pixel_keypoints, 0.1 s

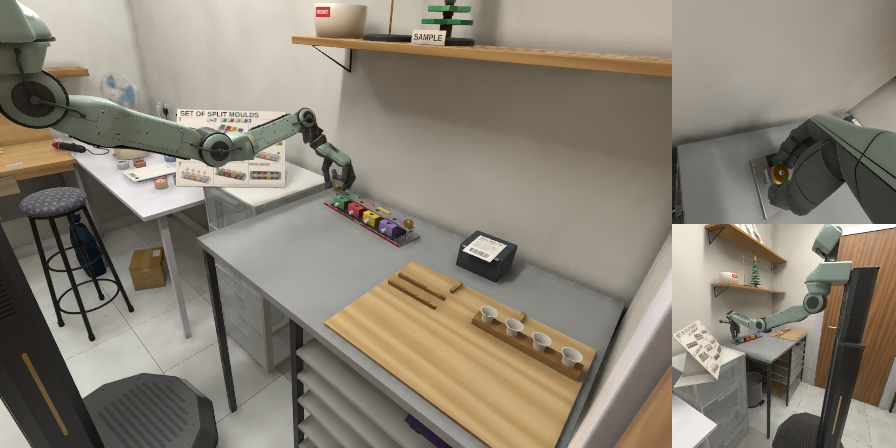R 5 -148 1353, -3 88 48, 99 11 -13, 36, tips 20 28 149, 31 83 150, 8 84 150, -13 48 79. Base. Camera 594, 3 -88 -48

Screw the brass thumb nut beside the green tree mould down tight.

R502392499494438496507439503t500499500i500500500m500500500r500500500 B500500500
